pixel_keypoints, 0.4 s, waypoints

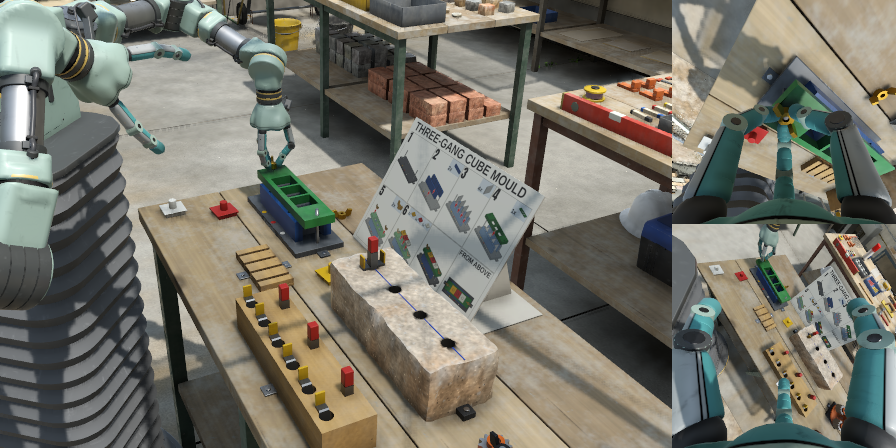R -281 -190 1087, 38 15 91, 89 21 -40, 142, tips 0 -82 147, 71 41 147, -71 41 147. L -155 -152 1763, 0 89 46, 99 -5 10, 13, tips 0 15 146, 9 -8 146, -14 -8 147. Base. Camera 831, 0 -87 -49

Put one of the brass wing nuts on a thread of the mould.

R257267500271298500356320500 L435334500440407496434404504t498479488i481512487m527519479 B500500500
